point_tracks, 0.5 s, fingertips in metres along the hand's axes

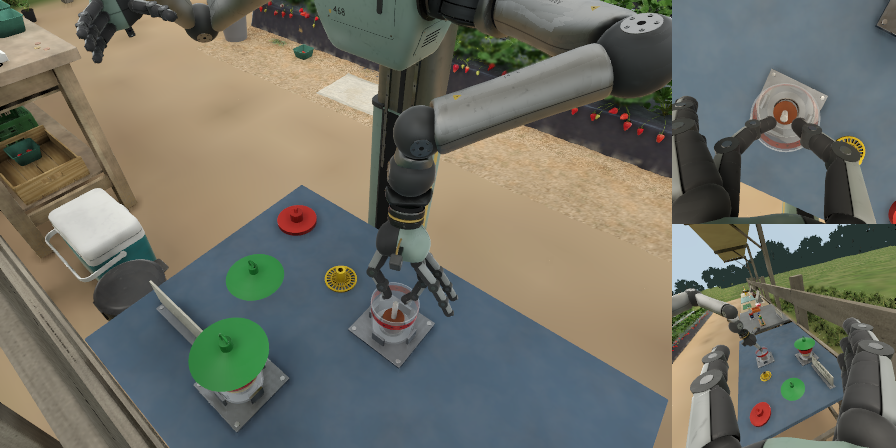R -368 -348 749, 50 66 -56, -86 46 -23, 126, tips 0 -75 145, 23 74 147, 0 74 147, -23 74 147. L 111 127 766, -3 89 45, -94 -18 30, 17, tips 0 18 145, 23 -95 135, 0 -17 147, -23 -97 134. Camera 748, -2 -70 -72
0: (114.9, 3.7, 0.816)
1: (167.7, 14.2, 0.766)
2: (88.5, 43.4, 0.733)
3 thumb: (0.000, -0.075, 0.145)
4 index: (0.023, 0.074, 0.147)
5 middle: (0.000, 0.074, 0.147)
6 ring: (-0.023, 0.074, 0.147)
10: (402.6, 234.5, 0.712)
11: (386.0, 290.0, 0.771)
12: (405.8, 294.7, 0.760)
13 thumb: (0.000, 0.018, 0.145)
14 index: (0.023, -0.095, 0.135)
15 middle: (0.000, -0.017, 0.147)
16 ring: (-0.023, -0.097, 0.134)

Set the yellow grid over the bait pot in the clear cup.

0: (114.6, 3.9, 0.817)
1: (167.3, 14.4, 0.766)
2: (88.1, 43.7, 0.733)
10: (362.9, 208.6, 0.742)
11: (346.9, 259.7, 0.815)
12: (378.4, 264.9, 0.798)
13 thumb: (0.000, 0.031, 0.145)
14 index: (0.023, -0.102, 0.129)
15 middle: (0.000, -0.029, 0.147)
16 ring: (-0.023, -0.102, 0.129)
